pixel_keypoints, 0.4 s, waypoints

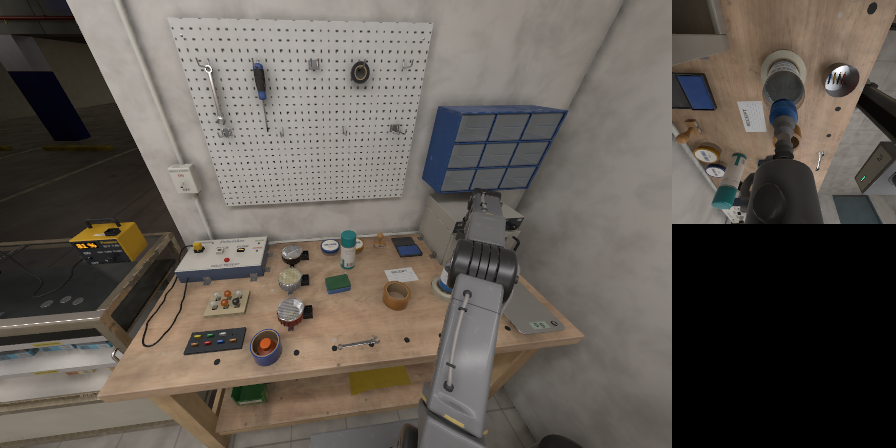R 443 96 785, -1 83 56, 36 52 -77, 40. Base. Camera 732, 0 -83 -56

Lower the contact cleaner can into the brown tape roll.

R641479464622517468636532466
